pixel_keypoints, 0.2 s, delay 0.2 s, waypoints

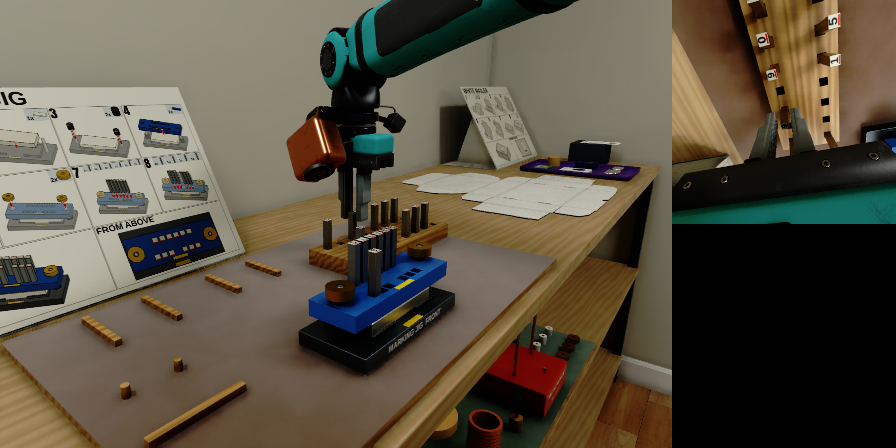R 29 -19 719, 1 96 28, 78 17 -60, 19. Camera 258, -1 -96 -28

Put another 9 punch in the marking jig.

R518364500513479492522482508
